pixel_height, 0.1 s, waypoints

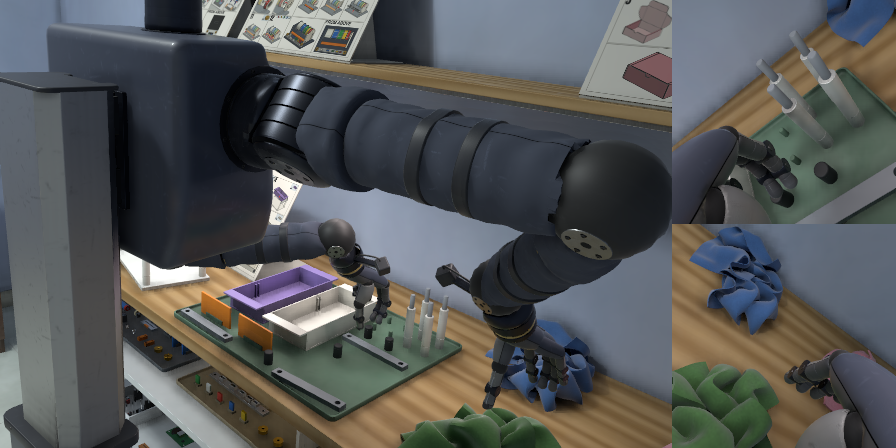R 303 501 805, 0 100 0, 78 0 62, 96, tips 15 -12 123, 21 106 124, 4 106 125, -13 107 122, -28 104 102. L 112 581 1155, 0 100 0, -69 0 -72, 33, tips 15 -23 125, 23 -70 125, 6 -71 125, -10 -40 66, -22 -39 59. Base. Camera 653, 2 31 95, 100 -8 0

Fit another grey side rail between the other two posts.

R513387152500498500500 L368320070500500499499t500500500m501501500r500500500l500500500 B500500500
